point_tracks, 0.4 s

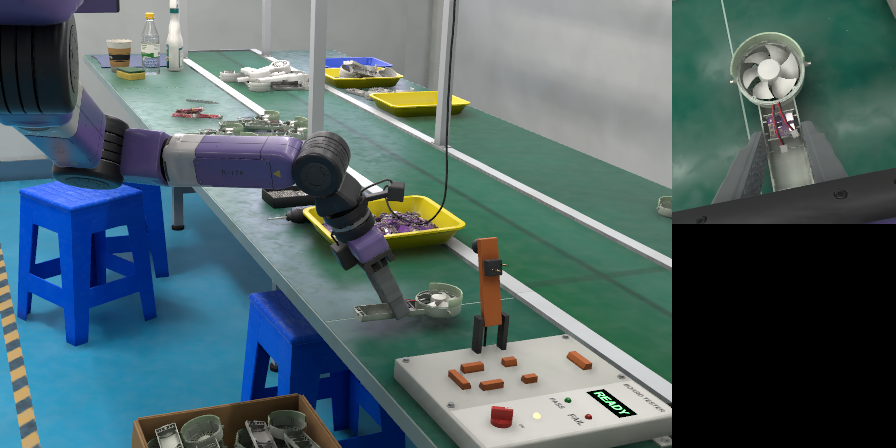R 90 123 1513, 42 80 43, 32 31 -89, 37. Camera 623, 4 -95 -31
0: (361.4, 241.1, 1.461)
1: (386.5, 295.7, 1.539)
2: (400.5, 309.9, 1.488)

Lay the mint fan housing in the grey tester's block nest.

0: (363.0, 219.9, 1.451)
1: (388.7, 276.4, 1.526)
2: (401.8, 289.1, 1.479)
